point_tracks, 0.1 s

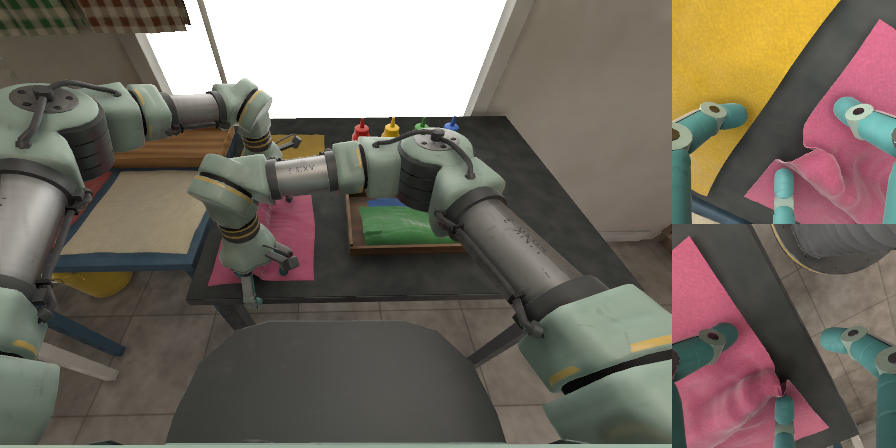R -151 114 548, 0 70 72, -84 39 -38, 75, tips 0 -49 147, 35 20 147, -41 24 146. L -168 -86 715, -1 58 81, 91 35 -24, 75, tips 0 52 147, 36 -21 147, -38 -22 146. Base. Head 0 50. Camera 511, 0 -64 -77
0: (245.0, 241.2, 0.462)
1: (281.1, 269.6, 0.566)
2: (235.6, 292.1, 0.530)
3: (0.000, -0.049, 0.147)
4: (0.035, 0.020, 0.147)
5: (-0.041, 0.024, 0.146)
10: (260.3, 153.5, 0.617)
11: (285.9, 196.0, 0.703)
12: (254.5, 184.0, 0.726)
13: (0.000, 0.052, 0.147)
14: (0.036, -0.021, 0.147)
15: (-0.038, -0.022, 0.146)
base: (0.000, 0.000, 0.000)
head: (-0.001, 0.873)

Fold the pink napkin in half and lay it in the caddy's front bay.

0: (245.7, 241.3, 0.467)
1: (281.5, 270.0, 0.570)
2: (236.5, 292.2, 0.534)
3: (0.000, -0.051, 0.147)
4: (0.033, 0.019, 0.147)
5: (-0.040, 0.023, 0.146)
10: (260.1, 155.6, 0.618)
11: (283.4, 197.0, 0.707)
12: (255.6, 186.2, 0.726)
13: (0.000, 0.043, 0.146)
14: (0.031, -0.018, 0.145)
15: (-0.032, -0.019, 0.145)
